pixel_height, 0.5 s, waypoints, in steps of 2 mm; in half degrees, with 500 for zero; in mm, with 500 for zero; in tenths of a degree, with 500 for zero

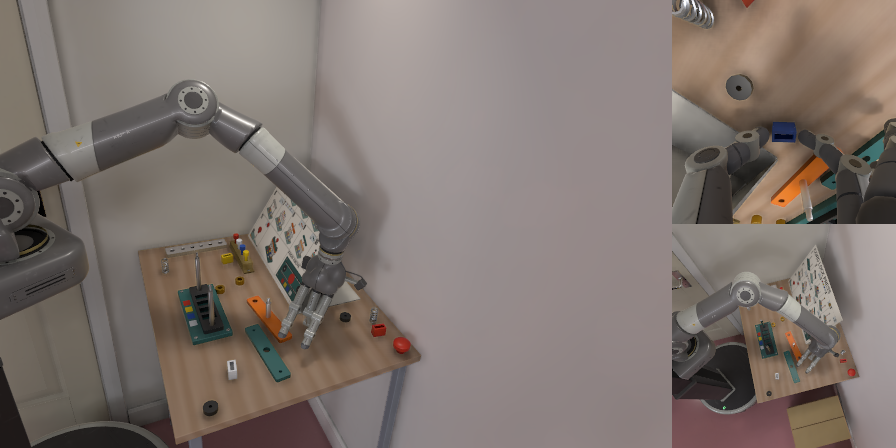R 13 728 892, -11 99 1, -40 -4 -91, 39, tips 0 -32 176, 30 124 157, 0 30 178, -30 125 157. Base. Camera 1543, 4 46 89, 100 -9 0

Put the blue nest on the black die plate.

R315314406500500500475t500513497i500494505m500483495r500494505 B500500500
